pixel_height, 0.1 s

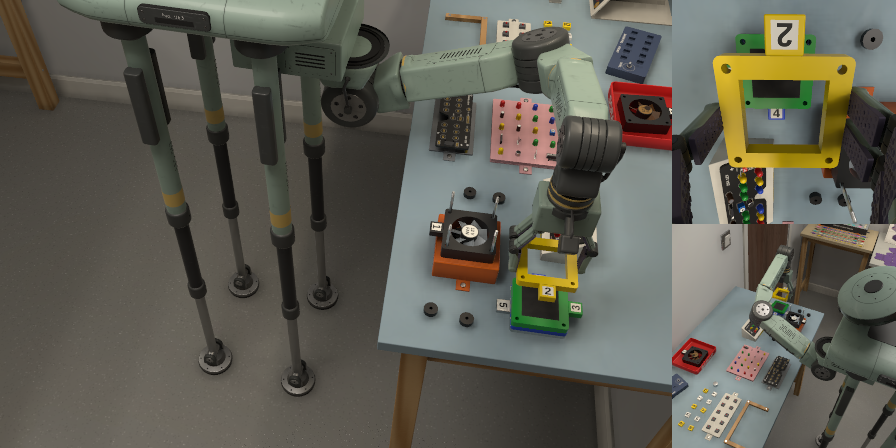R 322 894 674, 0 100 -1, -99 1 17, 89. Base. Camera 1025, 0 77 64, 100 0 0

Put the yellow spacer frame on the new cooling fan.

R522228158500500500493 B500500500
